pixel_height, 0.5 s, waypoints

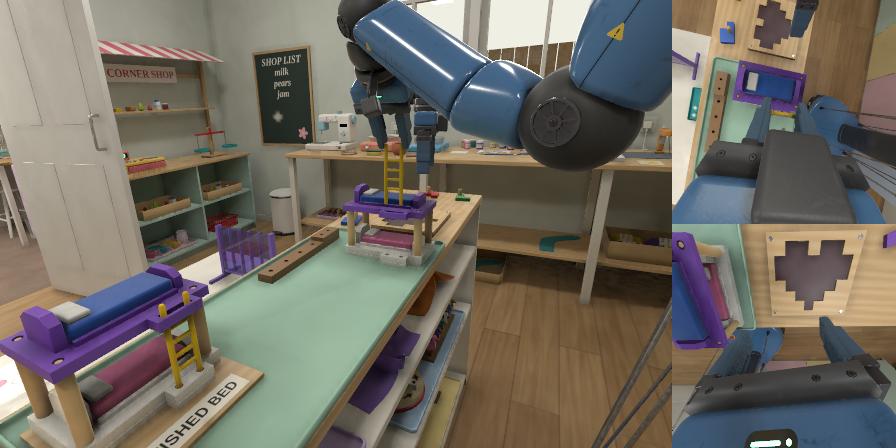R 207 158 893, -1 100 0, 33 0 94, 94. L 103 74 698, 26 83 50, 88 0 -47, 36. Camera 329, -1 32 95, 100 5 0

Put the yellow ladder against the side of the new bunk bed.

R425164171 L393172192500502500492
